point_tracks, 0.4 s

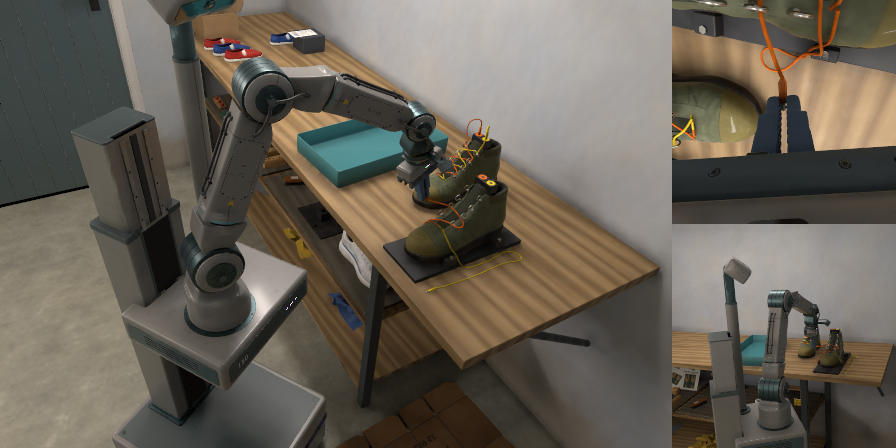R 216 -75 1239, 20 66 73, -73 60 -34, 5. Base. Camera 820, 4 -78 -62
0: (418.2, 156.4, 1.152)
1: (425.4, 189.9, 1.243)
2: (418.6, 195.7, 1.235)
base: (0.000, 0.000, 0.000)

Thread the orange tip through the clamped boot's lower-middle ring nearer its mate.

0: (393.6, 174.0, 1.188)
1: (390.1, 210.5, 1.274)
2: (388.1, 215.1, 1.259)
